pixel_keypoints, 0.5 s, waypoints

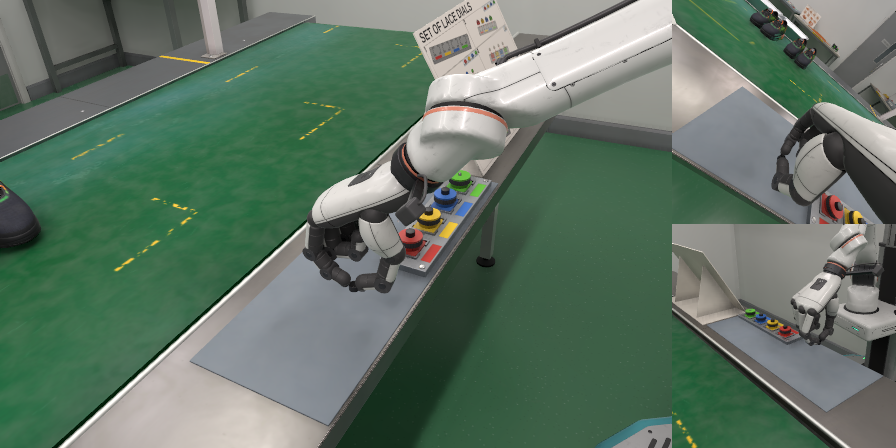R 24 84 790, 6 83 55, -88 -22 43, 0, tips 24 50 155, 26 79 157, 9 62 94, -14 57 84, -30 57 76. Camera 551, -6 -84 -55

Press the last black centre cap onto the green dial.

R553408593562517585546513584t501504498i501495498m500502496r500502497l500502497
